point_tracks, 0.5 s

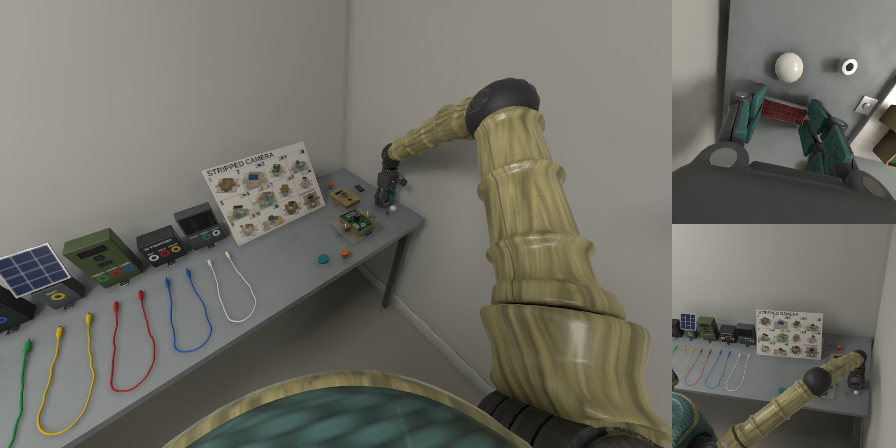R 228 -110 1057, 0 75 67, -80 40 -45, 55. Base. Head -14 42. Camera 652, 0 -74 -67
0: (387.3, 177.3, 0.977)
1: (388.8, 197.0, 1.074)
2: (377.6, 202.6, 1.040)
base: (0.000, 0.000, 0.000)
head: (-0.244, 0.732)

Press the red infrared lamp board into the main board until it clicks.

0: (388.3, 163.6, 0.928)
1: (388.2, 185.6, 1.025)
2: (379.8, 191.1, 0.991)
